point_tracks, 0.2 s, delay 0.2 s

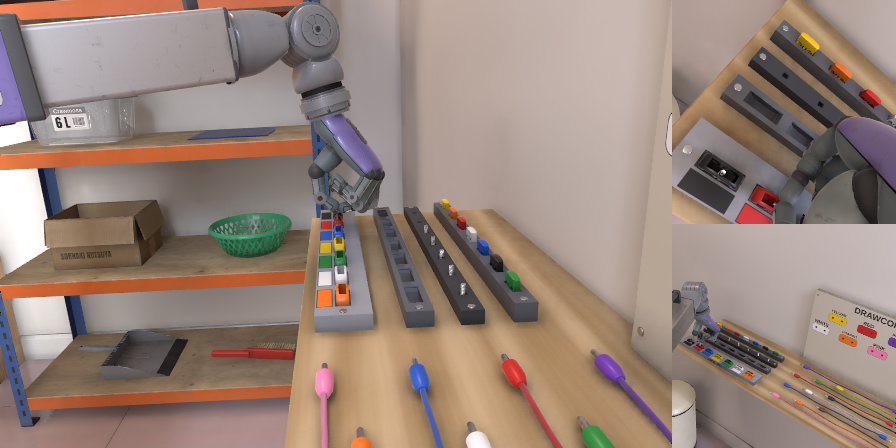R 0 -10 702, -34 90 25, 94 35 3, 0, tips 18 40 104, 20 53 102, 7 34 77, -8 30 69, -17 31 62. Base. Camera 212, -5 -96 -28
0: (367.1, 130.6, 0.672)
1: (327.9, 213.0, 0.702)
2: (341.9, 218.2, 0.703)
3: (0.018, 0.040, 0.104)
4: (0.020, 0.053, 0.102)
5: (0.007, 0.034, 0.077)
6: (-0.008, 0.030, 0.069)
7: (-0.017, 0.031, 0.062)
base: (0.000, 0.000, 0.000)

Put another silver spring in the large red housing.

0: (367.8, 135.1, 0.675)
1: (328.8, 217.0, 0.705)
2: (342.7, 222.1, 0.706)
3: (0.018, 0.043, 0.102)
4: (0.020, 0.051, 0.101)
5: (0.007, 0.033, 0.077)
6: (-0.008, 0.030, 0.068)
7: (-0.016, 0.031, 0.063)
